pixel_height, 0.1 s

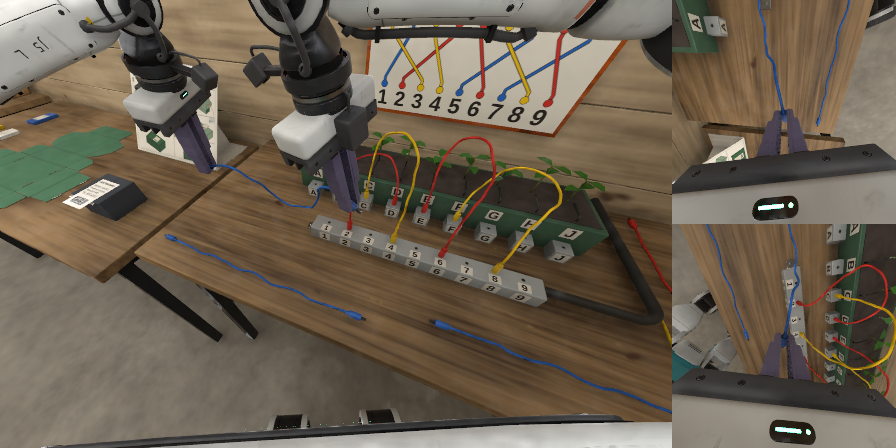R 22 252 281, 21 97 11, 62 -22 75, 11. L -278 272 416, -11 98 17, -21 14 -97, 11. Base. Camera 463, 0 74 67, 100 0 0

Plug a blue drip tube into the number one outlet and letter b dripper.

R336176243514509509489 L221147221499496484489 B500500500
